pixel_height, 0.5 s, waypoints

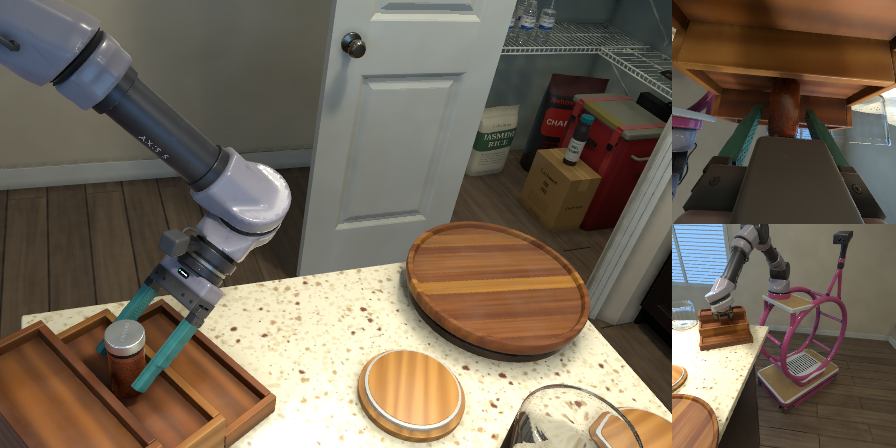R -172 622 514, -52 62 -58, 74 0 -67, 64. Camera 726, 8 59 80, 99 -13 0

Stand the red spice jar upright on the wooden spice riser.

R139331141500500500506
